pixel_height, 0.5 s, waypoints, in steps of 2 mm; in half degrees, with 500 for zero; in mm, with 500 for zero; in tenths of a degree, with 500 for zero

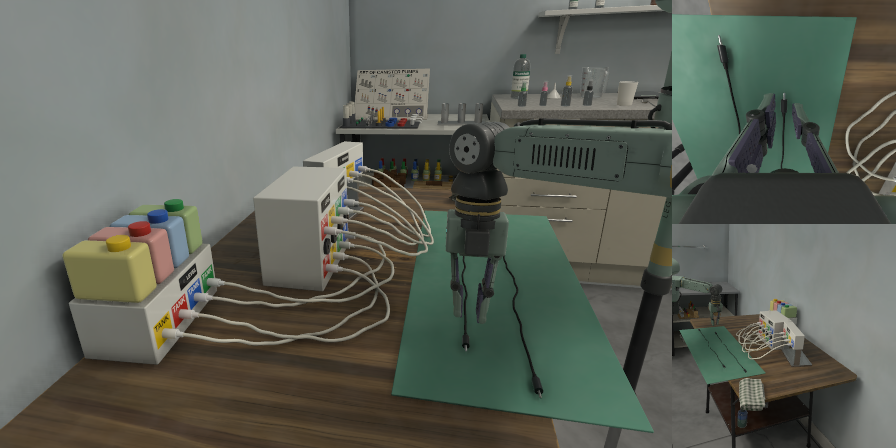R 194 390 609, -2 100 -9, -97 0 23, 22. Base. Camera 1229, -1 37 93, 100 4 0

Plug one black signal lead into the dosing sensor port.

R465325390500501500500 B500500500
